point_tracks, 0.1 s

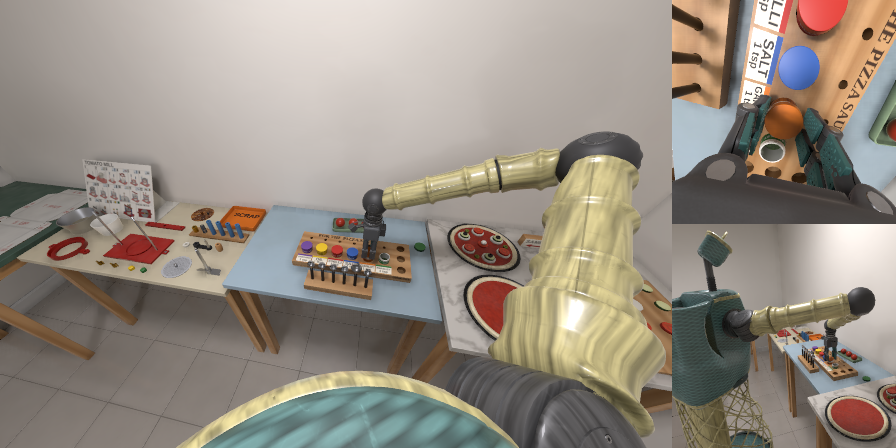R 129 101 883, 0 75 66, 18 -65 73, 45. Base. Head -24 41. Camera 741, 0 -75 -66
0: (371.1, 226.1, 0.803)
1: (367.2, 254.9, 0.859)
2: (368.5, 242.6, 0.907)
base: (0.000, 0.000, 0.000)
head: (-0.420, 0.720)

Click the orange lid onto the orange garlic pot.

0: (371.1, 226.7, 0.806)
1: (367.4, 254.3, 0.866)
2: (368.4, 244.2, 0.905)
